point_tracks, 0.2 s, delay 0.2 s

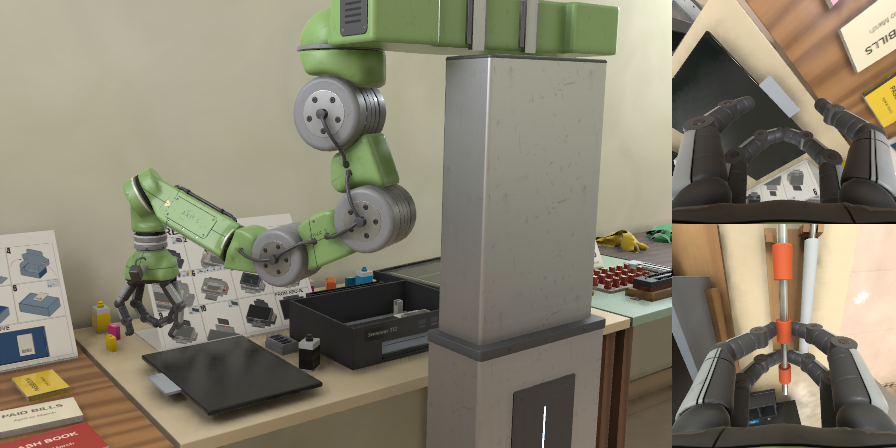R 510 167 1860, 8 100 4, 53 -1 -85, 8, tips 18 -12 145, 18 12 145, -18 8 143, -18 -8 143. L -340 193 1355, 0 99 17, -99 -2 13, 66, tips 18 41 146, 18 -41 146, -18 -5 139, -18 5 139. Base. Camera 567, 0 -99 -17
0: (529.9, 241.6, 1.855)
1: (528.9, 287.6, 1.871)
2: (537.2, 288.3, 1.848)
3: (0.018, -0.012, 0.145)
4: (0.018, 0.012, 0.145)
5: (-0.018, 0.008, 0.143)
6: (-0.018, -0.008, 0.143)
10: (150.9, 263.3, 1.335)
11: (131.8, 324.8, 1.361)
12: (175.9, 326.6, 1.350)
13: (0.018, 0.041, 0.146)
14: (0.018, -0.041, 0.146)
15: (-0.018, -0.005, 0.139)
16: (-0.018, 0.005, 0.139)
base: (0.000, 0.000, 0.000)

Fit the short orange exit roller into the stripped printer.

0: (500.4, 225.9, 1.845)
1: (500.8, 272.4, 1.858)
2: (506.5, 272.8, 1.841)
3: (0.018, 0.008, 0.135)
4: (0.018, -0.015, 0.131)
5: (-0.018, -0.014, 0.131)
6: (-0.018, 0.014, 0.131)
10: (150.7, 263.5, 1.335)
11: (131.6, 325.0, 1.361)
12: (175.7, 326.8, 1.350)
13: (0.019, 0.041, 0.146)
14: (0.018, -0.041, 0.147)
15: (-0.018, 0.015, 0.126)
16: (-0.018, -0.015, 0.126)
